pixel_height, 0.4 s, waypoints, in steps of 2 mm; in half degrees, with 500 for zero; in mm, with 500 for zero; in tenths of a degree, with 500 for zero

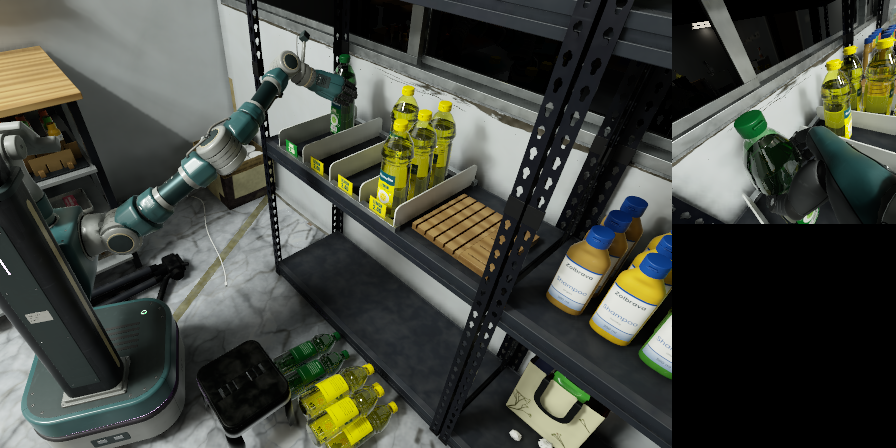R 27 522 1297, 35 59 73, 89 2 -45, 60, tips 14 11 125, 20 86 126, 3 86 125, -13 82 122, -28 82 109. Base. Camera 1360, 1 64 77, 100 -1 0

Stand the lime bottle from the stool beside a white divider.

R342090417500498497486t504535492i500479498m501488498r501495499l500500500 B500500500
